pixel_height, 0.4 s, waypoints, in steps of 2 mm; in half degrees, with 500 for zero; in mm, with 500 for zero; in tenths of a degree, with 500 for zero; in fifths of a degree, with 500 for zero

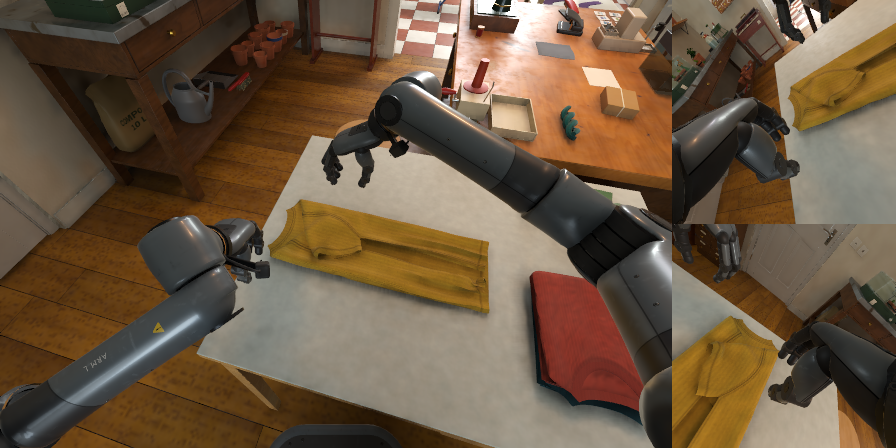R 27 468 491, 1 100 -2, -95 2 30, 43, tips 17 17 123, 26 77 125, 6 76 124, -15 76 121. L -160 502 302, 0 100 0, -4 0 -100, 43, tips 17 -17 124, 26 -77 124, 6 -77 125, -15 -76 121. Base. Head 0 52. Camera 1353, 0 79 62, 100 0 0

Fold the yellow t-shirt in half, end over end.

R332180434500500500501t500499500i500500500m500500500r500500500 L260249424500554500501t500501500i500500500m500500500r500500500 B500500500 E501500
